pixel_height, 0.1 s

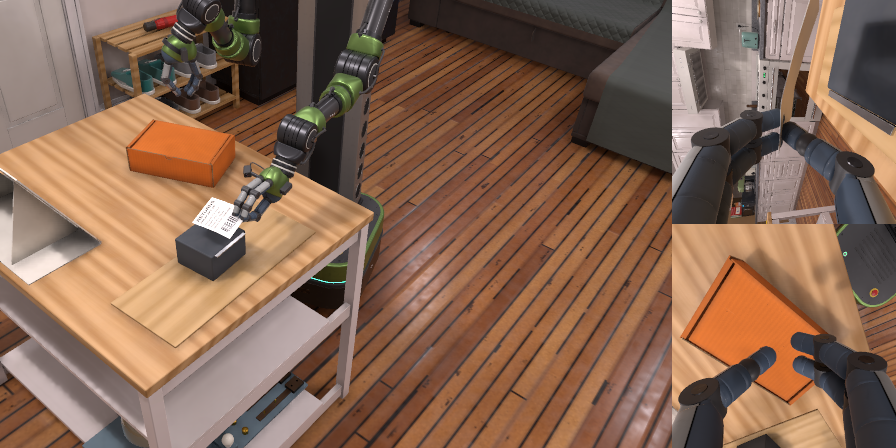R -364 849 1597, 0 100 0, 86 0 51, 13, tips 0 -15 146, 12 14 147, -12 14 147. L -151 896 1121, -52 18 -83, 10 98 15, 0, tips 0 5 145, 12 -8 146, -12 -8 146. Base. Camera 1051, 4 63 78, 100 -6 0

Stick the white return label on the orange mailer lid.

R182089202500500500501t500499500i500500500m500500500 L242215155500500500501t500492496i500506498m500507497 B500500500
